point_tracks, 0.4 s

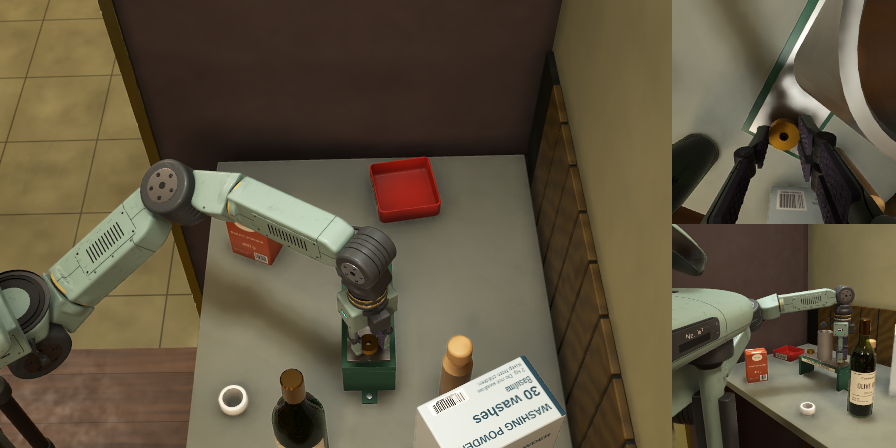R 54 195 1493, 4 60 80, 87 -42 27, 31. Base. Camera 1442, -4 -60 -80
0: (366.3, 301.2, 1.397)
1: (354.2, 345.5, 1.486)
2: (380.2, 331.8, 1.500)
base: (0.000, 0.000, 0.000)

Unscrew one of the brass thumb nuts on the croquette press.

0: (365.6, 301.3, 1.395)
1: (352.4, 349.0, 1.481)
2: (380.5, 328.6, 1.502)
